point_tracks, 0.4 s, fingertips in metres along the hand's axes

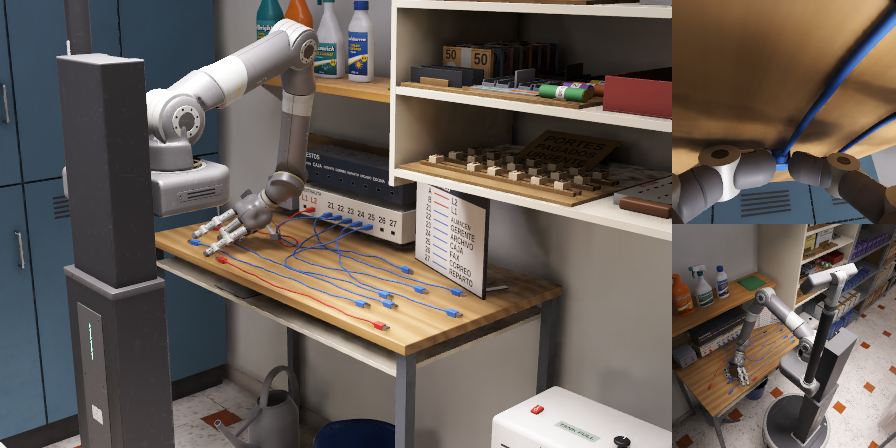R -305 46 2507, -65 59 47, -52 9 -85, 8, tips 0 -18 158, 30 115 164, 0 13 161, -30 115 165. Camera 1544, 0 -96 -27
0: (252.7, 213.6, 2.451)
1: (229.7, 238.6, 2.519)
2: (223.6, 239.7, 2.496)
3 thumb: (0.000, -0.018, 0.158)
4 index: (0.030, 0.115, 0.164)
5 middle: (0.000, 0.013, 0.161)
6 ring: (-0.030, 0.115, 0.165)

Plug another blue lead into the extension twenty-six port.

0: (258.4, 195.5, 2.433)
1: (238.1, 220.2, 2.509)
2: (232.8, 220.6, 2.494)
3 thumb: (0.000, -0.011, 0.154)
4 index: (0.030, 0.103, 0.173)
5 middle: (0.000, 0.002, 0.154)
6 ring: (-0.030, 0.104, 0.172)
